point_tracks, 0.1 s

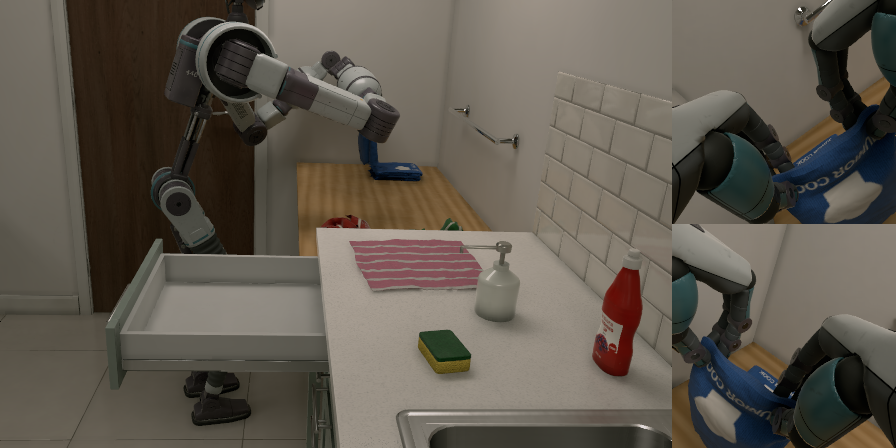R 131 -441 2583, 0 82 58, 92 -23 31, 6, tips 23 48 151, 29 73 154, 6 75 153. L 118 -483 2691, 12 94 32, -99 10 8, 4, tips 23 -49 152, 30 -73 154, 6 -73 154. Base. Camera 1503, 5 -94 -33
0: (367.8, 87.8, 2.514)
1: (364.2, 115.9, 2.579)
2: (369.9, 114.8, 2.587)
3: (0.023, 0.048, 0.151)
4: (0.029, 0.073, 0.154)
5: (0.006, 0.075, 0.153)
10: (359.7, 81.4, 2.652)
11: (360.0, 110.2, 2.692)
12: (365.5, 109.5, 2.690)
13: (0.023, -0.049, 0.152)
14: (0.030, -0.073, 0.154)
15: (0.006, -0.073, 0.154)
base: (0.000, 0.000, 0.000)

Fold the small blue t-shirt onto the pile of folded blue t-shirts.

0: (368.9, 90.8, 2.520)
1: (365.4, 118.6, 2.586)
2: (369.8, 117.9, 2.592)
3: (0.023, 0.054, 0.149)
4: (0.029, 0.067, 0.152)
5: (0.006, 0.074, 0.153)
10: (361.0, 84.4, 2.659)
11: (361.2, 113.1, 2.698)
12: (365.8, 112.6, 2.697)
13: (0.023, -0.058, 0.149)
14: (0.030, -0.064, 0.151)
15: (0.006, -0.070, 0.152)
